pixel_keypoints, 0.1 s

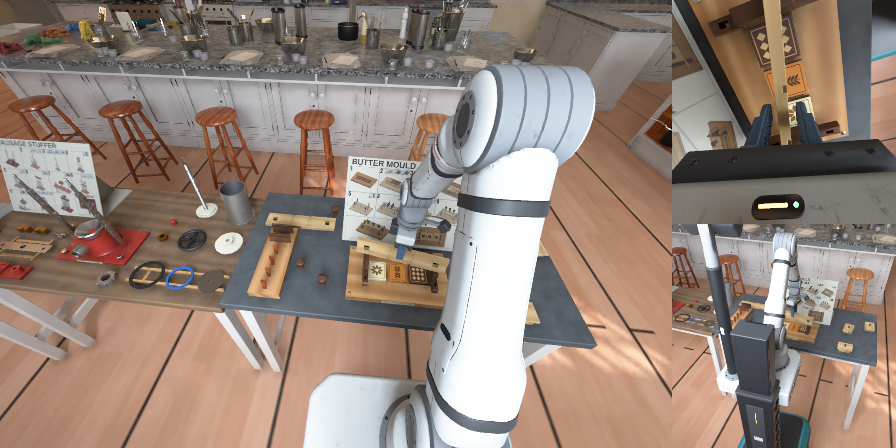R 194 81 800, 0 69 72, -32 69 -66, 28. Base. Camera 1563, 0 -69 -72

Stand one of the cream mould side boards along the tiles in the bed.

R571497498564535488563542511 B500500500
